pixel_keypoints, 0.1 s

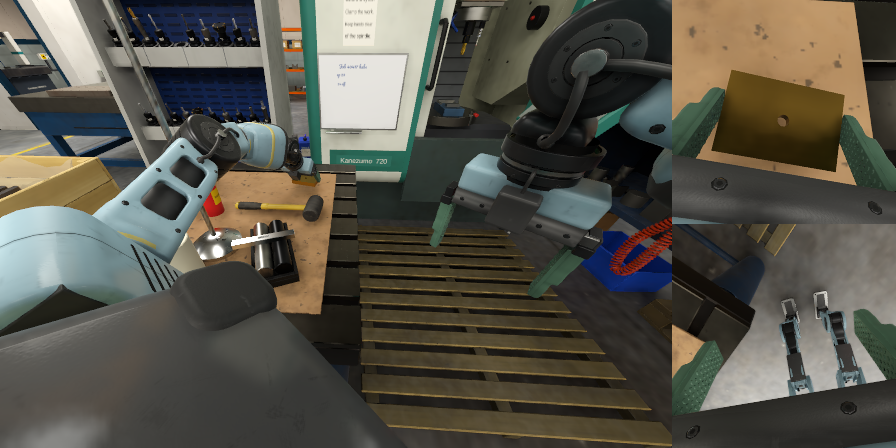R 191 45 292, 0 78 63, 73 43 -54, 110. L -118 -183 879, 19 21 96, 96 18 -23, 94. Camera 1373, 0 -78 -63

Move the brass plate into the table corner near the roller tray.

R695425499 L459398474485427469462419479
